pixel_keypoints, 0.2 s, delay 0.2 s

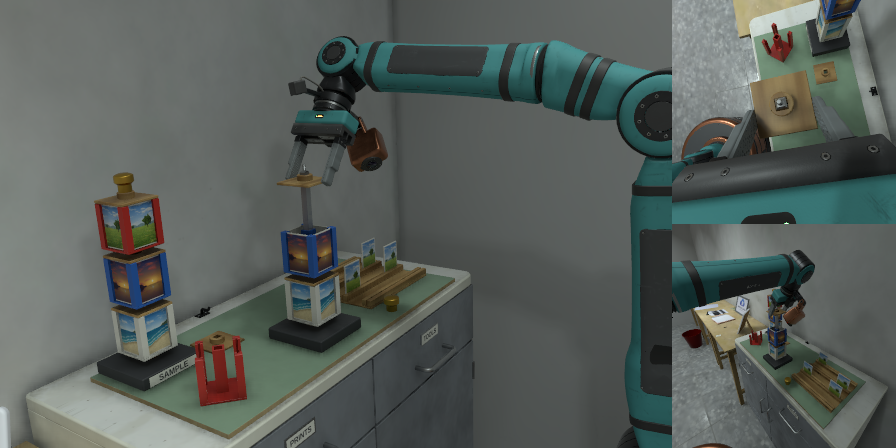R -47 -84 1150, -28 93 -22, -81 -11 58, 70. Camera 520, -6 -96 -26

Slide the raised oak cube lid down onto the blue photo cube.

R494392514493486518458479512
